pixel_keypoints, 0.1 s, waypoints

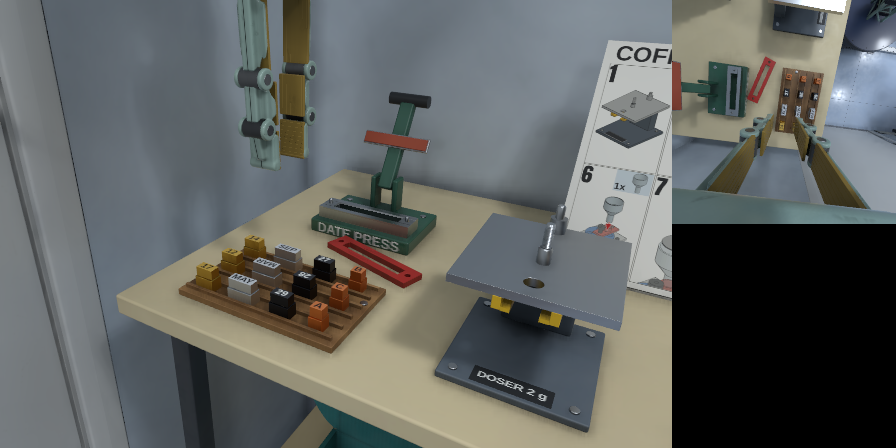R -61 -92 571, -1 92 40, -50 34 -80, 42. Camera 324, 2 -91 -42

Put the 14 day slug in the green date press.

R416257561431409544408424575
